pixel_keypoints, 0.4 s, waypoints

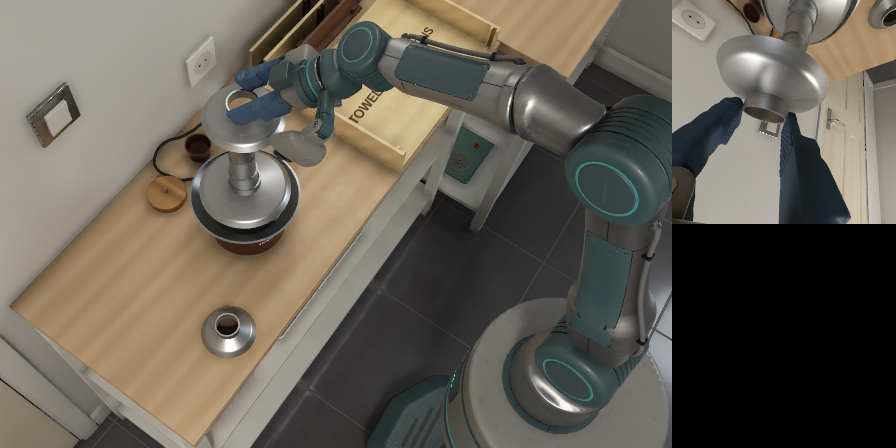R -149 -170 1123, -80 22 56, -7 89 -46, 51. Base. Camera 1329, 6 -46 -89

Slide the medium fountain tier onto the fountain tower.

R456317511399330508394377512
